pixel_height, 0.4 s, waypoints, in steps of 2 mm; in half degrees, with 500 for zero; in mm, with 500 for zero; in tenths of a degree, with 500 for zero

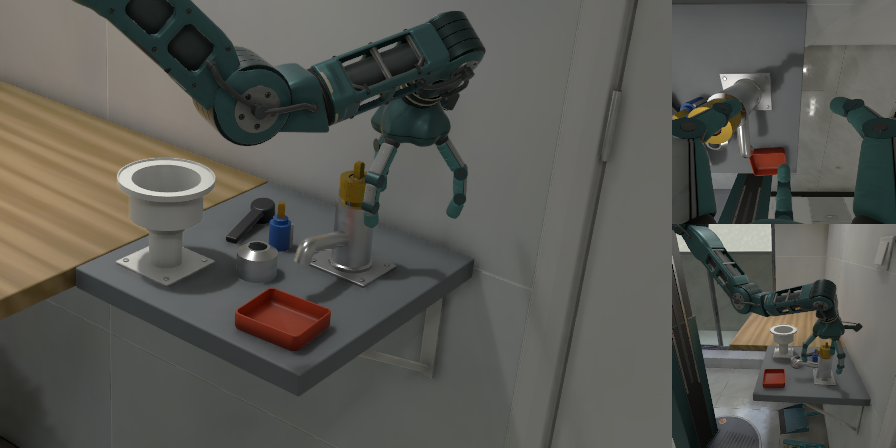R 132 597 1334, -1 100 0, 40 0 -92, 116, tips 0 -63 153, 59 34 153, -59 34 153. Base. Camera 1606, 3 43 90, 100 -8 0

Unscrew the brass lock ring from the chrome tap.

R374190506500500499504t500495499i500501500m500501500 B500500501
